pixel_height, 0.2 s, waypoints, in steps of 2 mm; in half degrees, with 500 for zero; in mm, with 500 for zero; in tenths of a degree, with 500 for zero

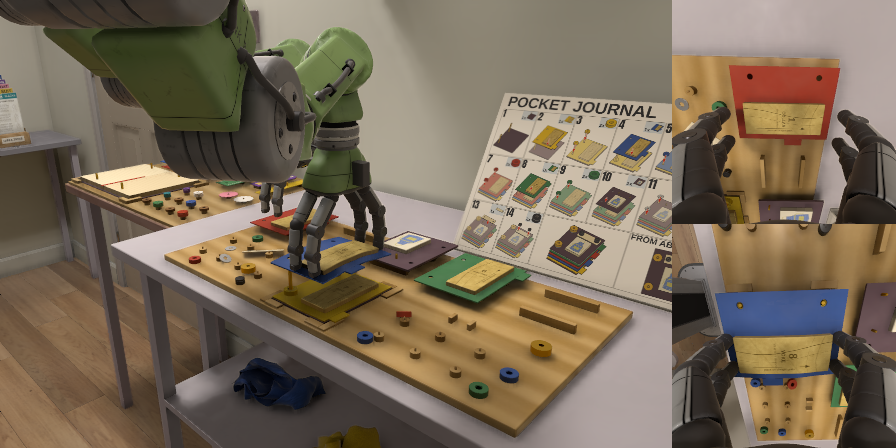R -2 297 740, 0 100 0, 71 0 70, 111, tips 18 -65 148, 18 62 147, -18 63 147, -18 -64 147. L -79 314 1049, 0 100 0, 70 0 71, 120, tips 18 68 147, 18 -68 147, -18 -68 147, -18 68 147. Base. Camera 1183, -1 33 94, 100 2 0

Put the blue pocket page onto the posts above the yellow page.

R338256438500500500497t500500500i500498500m500498501r500503501 L298199435500500500499t500500500i500500500m500500500r500500500 B500500500
